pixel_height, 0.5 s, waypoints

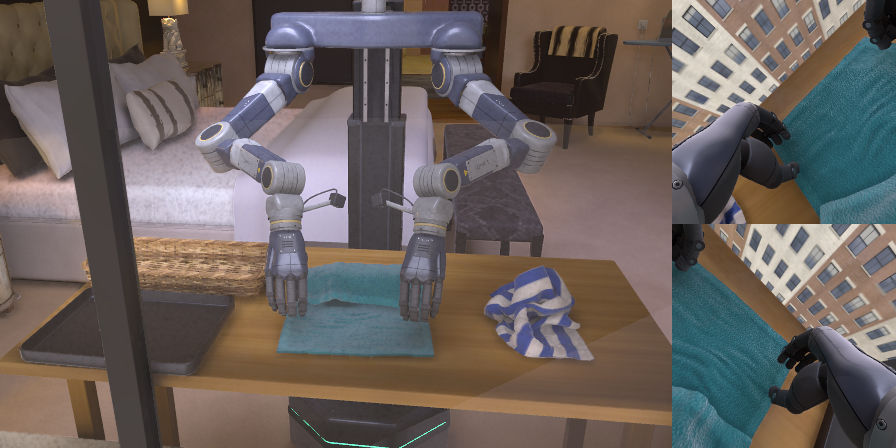R -77 559 1028, 1 100 9, 8 9 -99, 35, tips 15 22 124, 21 72 125, 4 71 126, -13 72 121, -28 73 109. L 135 558 1005, 0 100 9, 30 -9 95, 34, tips 15 -22 124, 21 -71 125, 4 -71 125, -13 -72 122, -27 -74 109. Base. Camera 617, 0 36 93, 100 1 0

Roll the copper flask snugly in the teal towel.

R293325038488517502501t500500500i500501500m500500500r500500501l500500500 L416329035488475500499t500500500i500500499m500500500r500500500l500499499 B500500500
